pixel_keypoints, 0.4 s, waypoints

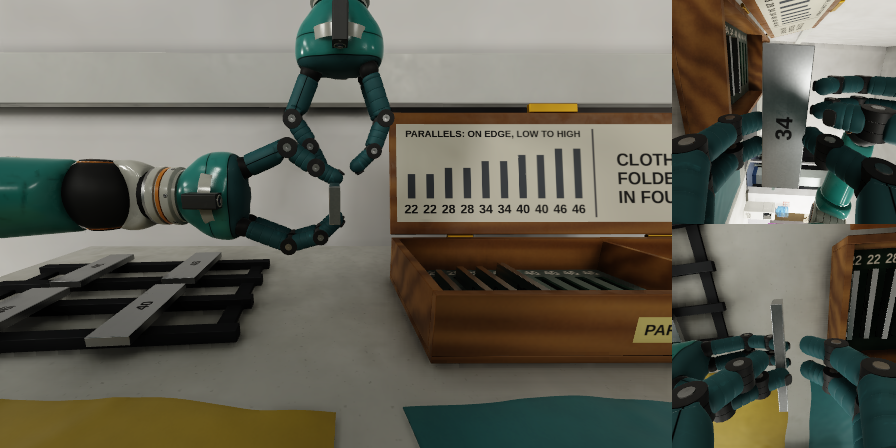R 3 -72 310, -1 98 21, 100 1 0, 25, tips 0 -21 145, 12 21 146, -12 21 146. L -7 -27 293, 100 1 2, 2 -98 -21, 27, tips 0 22 145, 12 -22 147, -12 -22 147. Base. Head 0 12. Camera 183, 0 -98 -21

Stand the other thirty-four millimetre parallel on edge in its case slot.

R502222499479402499524402499t500500500i500499500m500499500 L381457500495437506495482496t500469485i500528488m500527489 B500500500 E501500
